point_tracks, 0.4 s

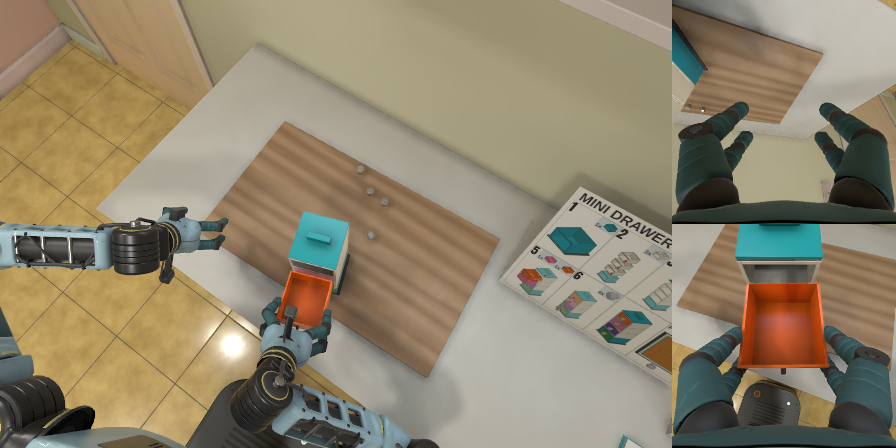R -66 175 803, 17 -32 93, 97 23 -10, 79, tips 18 -48 131, 19 47 131, -19 47 131, -19 -48 132. L -277 1 878, 15 -17 97, -96 -25 10, 73, tips 19 45 131, 19 -45 131, -19 -44 131, -19 45 131. Base. Camera 1855, 0 -36 -93
0: (281.4, 354.5, 0.691)
1: (274.8, 309.4, 0.808)
2: (325.0, 322.7, 0.798)
3: (0.018, -0.048, 0.131)
4: (0.019, 0.047, 0.131)
5: (-0.019, 0.047, 0.131)
6: (-0.019, -0.048, 0.132)
10: (169.6, 235.4, 0.761)
11: (179.4, 218.1, 0.883)
12: (221.4, 229.4, 0.873)
13: (0.019, 0.045, 0.131)
14: (0.019, -0.045, 0.131)
15: (-0.019, -0.044, 0.131)
16: (-0.019, 0.045, 0.131)
base: (0.000, 0.000, 0.000)

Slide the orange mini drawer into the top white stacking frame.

0: (277.5, 352.8, 0.693)
1: (276.1, 306.7, 0.807)
2: (318.6, 318.5, 0.798)
3: (0.018, -0.032, 0.131)
4: (0.019, 0.022, 0.129)
5: (-0.019, 0.022, 0.129)
6: (-0.019, -0.023, 0.131)
10: (169.6, 235.5, 0.761)
11: (179.3, 218.1, 0.883)
12: (221.7, 229.6, 0.873)
14: (0.019, -0.044, 0.131)
